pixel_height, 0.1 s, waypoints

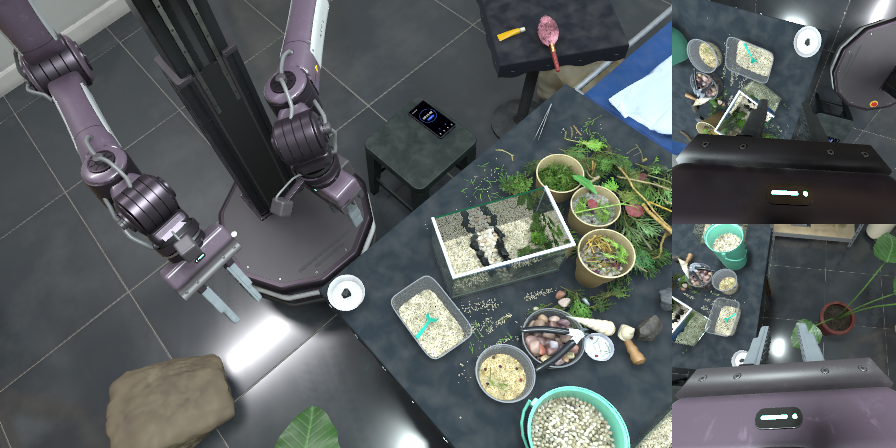R -267 746 244, 46 74 -49, -66 -7 -74, 36. L -115 807 421, 17 98 -8, -71 18 68, 42. Camera 1155, -15 89 44, 99 16 0

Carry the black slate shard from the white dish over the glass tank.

R242303408501500501500 L322229344500523497497
